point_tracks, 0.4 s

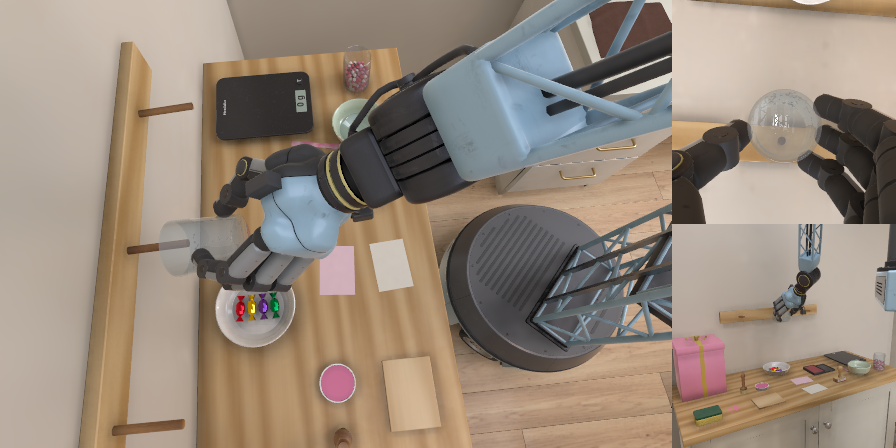R -129 16 474, -75 30 59, 12 94 -33, 57, tips 0 -42 176, 30 34 178, 0 39 178, -30 25 178. Camera 777, 0 -33 -94
0: (296.1, 203.3, 0.402)
1: (227.1, 206.8, 0.486)
2: (229.1, 267.5, 0.461)
3: (0.000, -0.042, 0.176)
4: (0.030, 0.034, 0.178)
5: (0.000, 0.039, 0.178)
6: (-0.030, 0.025, 0.178)

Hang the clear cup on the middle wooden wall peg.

0: (261.0, 211.8, 0.413)
1: (198.6, 219.0, 0.494)
2: (199.0, 267.2, 0.474)
3: (0.000, -0.033, 0.174)
4: (0.030, 0.030, 0.177)
5: (0.000, 0.034, 0.177)
6: (-0.030, 0.020, 0.177)
